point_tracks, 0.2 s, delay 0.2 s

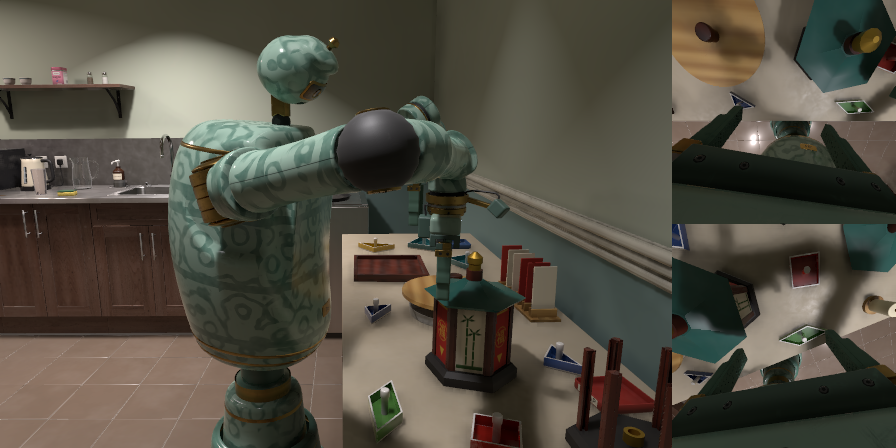R 185 98 838, 1 98 20, -24 20 -95, 110. L 177 -21 1078, 1 98 20, -24 20 -95, 110. Base. Camera 509, -1 -98 -20
0: (445.4, 211.3, 0.814)
1: (443.7, 269.2, 0.900)
2: (441.6, 292.7, 0.776)
10: (416.5, 159.0, 1.053)
11: (412.4, 219.3, 1.016)
12: (417.2, 208.7, 1.139)
base: (0.000, 0.000, 0.000)

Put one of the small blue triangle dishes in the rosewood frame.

0: (444.9, 211.2, 0.814)
1: (443.4, 269.1, 0.900)
2: (441.2, 292.6, 0.776)
10: (416.1, 158.9, 1.053)
11: (412.1, 219.2, 1.016)
12: (416.9, 208.6, 1.139)
base: (0.017, -0.002, -0.032)
